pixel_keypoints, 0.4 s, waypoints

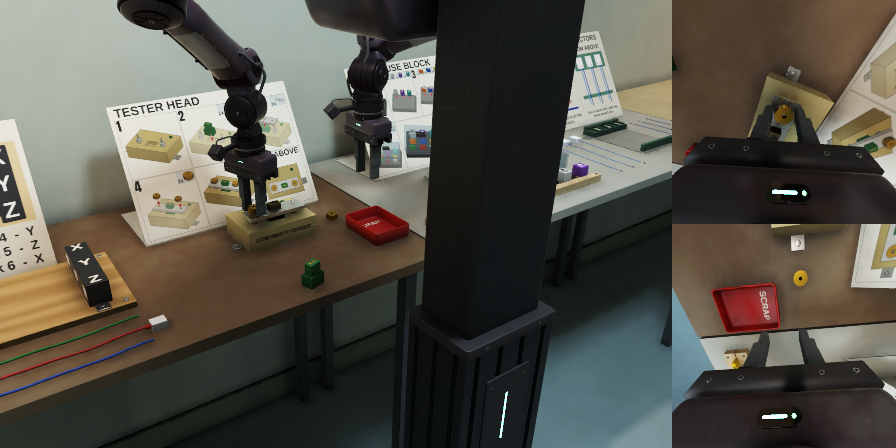R 69 -120 1346, 1 90 44, -54 -36 76, 42. L -170 -35 1262, 1 90 44, -76 -28 59, 32. Base. Camera 602, -1 -90 -44

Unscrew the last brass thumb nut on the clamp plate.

R531339500 L413391500409472490425474510 B500500500
